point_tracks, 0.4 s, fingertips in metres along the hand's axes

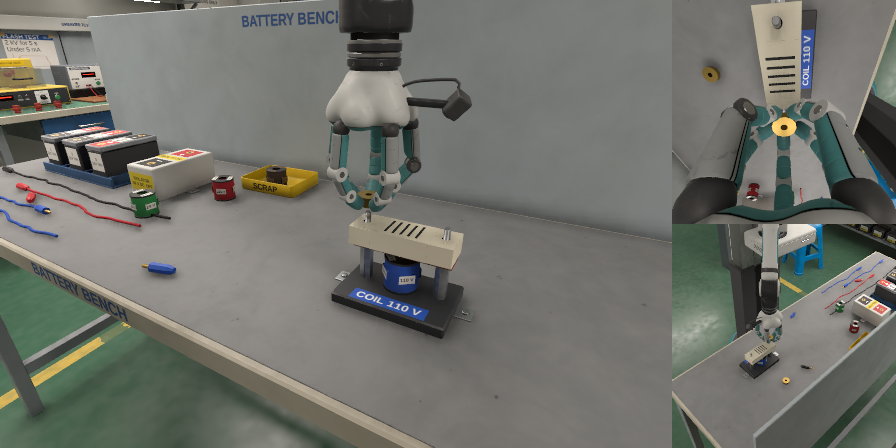R 42 -37 482, 0 91 43, -100 2 -4, 23, tips 0 -18 146, 19 -6 146, 12 16 146, -12 16 146, -19 -6 146. Base. Camera 1128, -1 -91 -42
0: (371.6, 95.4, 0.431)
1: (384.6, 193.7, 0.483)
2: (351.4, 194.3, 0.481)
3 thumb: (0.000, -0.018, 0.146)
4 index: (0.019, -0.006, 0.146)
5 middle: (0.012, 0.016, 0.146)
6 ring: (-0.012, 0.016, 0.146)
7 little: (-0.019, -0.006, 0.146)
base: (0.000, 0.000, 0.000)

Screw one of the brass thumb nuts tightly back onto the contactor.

0: (370.7, 99.8, 0.434)
1: (378.1, 197.1, 0.486)
2: (356.4, 197.5, 0.485)
3 thumb: (0.000, -0.006, 0.139)
4 index: (-0.002, 0.002, 0.133)
5 middle: (0.000, 0.000, 0.135)
6 ring: (0.002, 0.002, 0.135)
7 little: (-0.001, -0.002, 0.136)
